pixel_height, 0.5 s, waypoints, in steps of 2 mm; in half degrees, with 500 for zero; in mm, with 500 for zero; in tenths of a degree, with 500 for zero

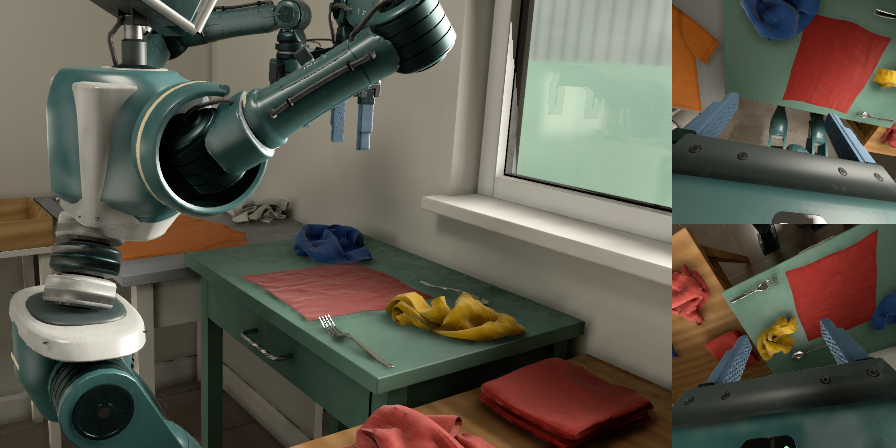R 29 144 1187, 0 100 0, -41 0 91, 89. L -90 144 1501, 0 100 0, 56 0 -83, 110. Base. Camera 1291, 1 24 97, 100 -4 0

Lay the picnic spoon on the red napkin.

R384187529500570499456 L289117574
